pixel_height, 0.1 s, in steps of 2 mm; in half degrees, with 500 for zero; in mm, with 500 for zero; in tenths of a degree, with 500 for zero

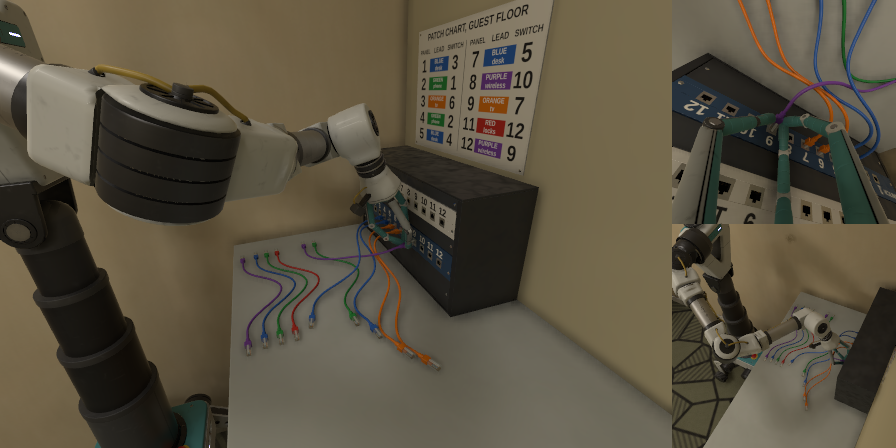R 134 339 664, 36 90 24, -35 -11 93, 6, tips 0 -20 199, 5 1 200, -2 1 199. Base. Camera 1262, -3 40 92, 100 6 0

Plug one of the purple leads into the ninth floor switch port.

R404237463499503497509t500512497i480490491m516491492 B500500500
